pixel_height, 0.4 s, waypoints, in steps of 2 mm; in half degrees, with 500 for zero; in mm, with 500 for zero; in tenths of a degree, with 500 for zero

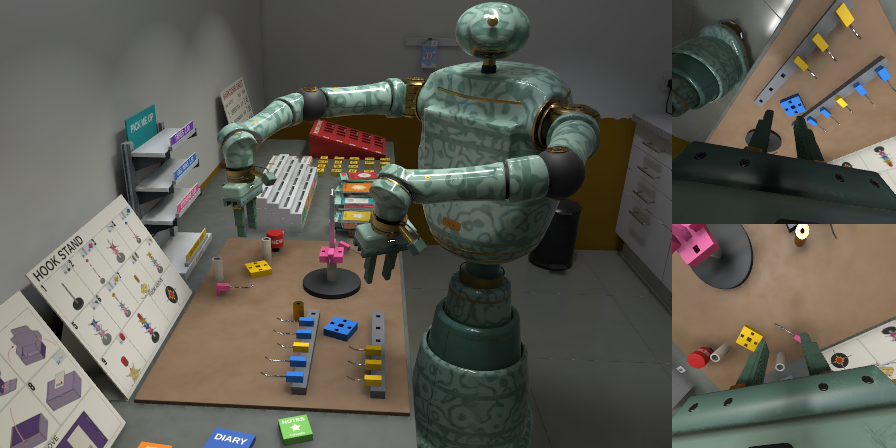R -210 559 1331, 6 100 -2, -33 0 -94, 45. L 87 558 1085, -10 97 24, -92 0 -39, 30. Base. Camera 1549, 0 38 92, 100 0 0

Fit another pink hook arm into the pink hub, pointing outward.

R246227495500500500500 L377274496500500500500 B500499529
